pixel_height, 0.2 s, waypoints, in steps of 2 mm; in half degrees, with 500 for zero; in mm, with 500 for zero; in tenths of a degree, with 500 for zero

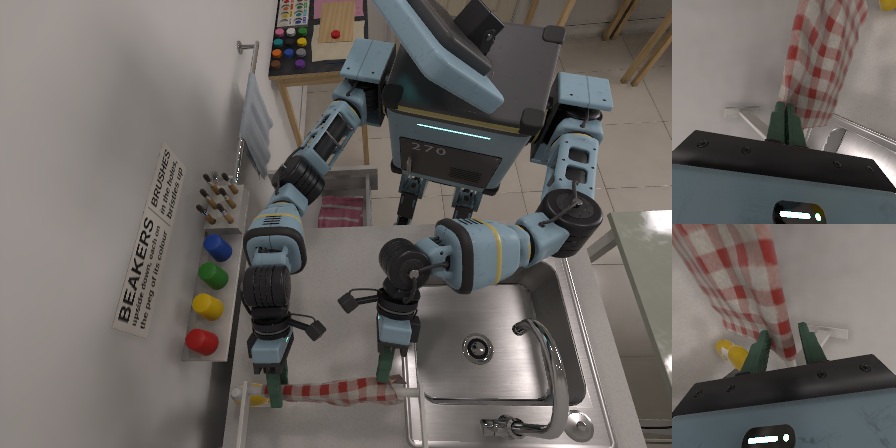R -188 745 34, 0 63 -77, 0 -77 -63, 40. L 4 720 62, -20 63 -75, 0 76 65, 2. Base. Camera 1975, -10 89 45, 99 11 0

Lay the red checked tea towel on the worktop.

R279390615500500500497 L382372628500500500502 B500500500
